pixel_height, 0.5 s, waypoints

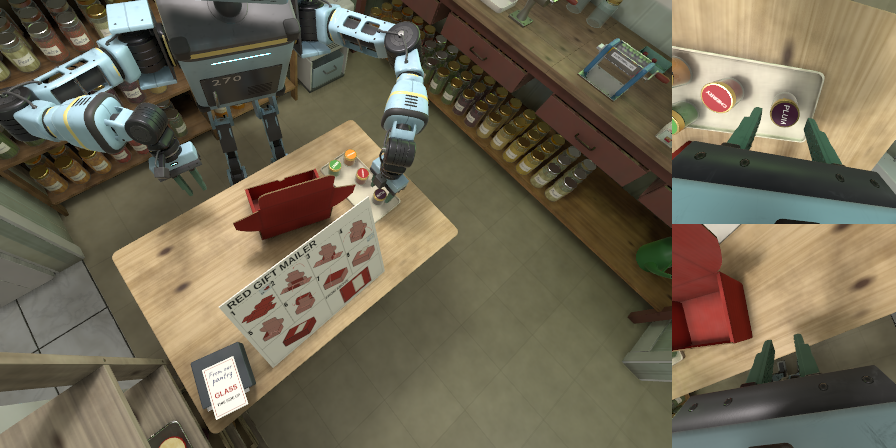R -304 804 445, 28 93 -24, -89 16 -43, 28. L 236 877 508, 0 100 1, 61 1 -80, 60. Base. Camera 950, 9 91 40, 99 -10 0

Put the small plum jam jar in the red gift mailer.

R195187146 L378196035500500500500
